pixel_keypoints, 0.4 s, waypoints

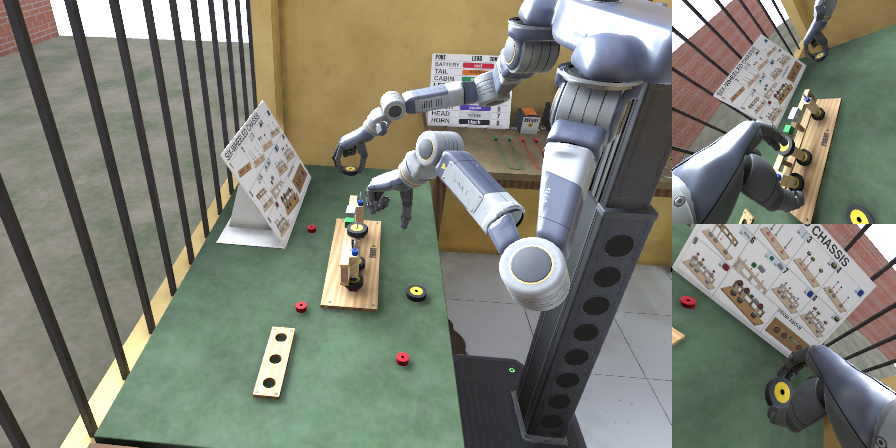R 44 -176 1573, -5 84 54, -99 -9 6, 42, tips 15 17 124, 24 72 125, 6 74 125, -10 41 57, -21 41 52. L 120 -20 1120, -4 84 54, 67 43 -61, 70, tips 15 -4 125, 24 -89 125, 6 -89 126, -10 -40 66, -21 -39 60. Base. Camera 776, 1 -85 -53

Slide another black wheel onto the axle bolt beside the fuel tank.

R519363425525422429509419428t501508499i500497499m500494498r499502498l500500500 L573454506574539501563507513t500500500i500500500m500500500r500500500l501500499 B500500500
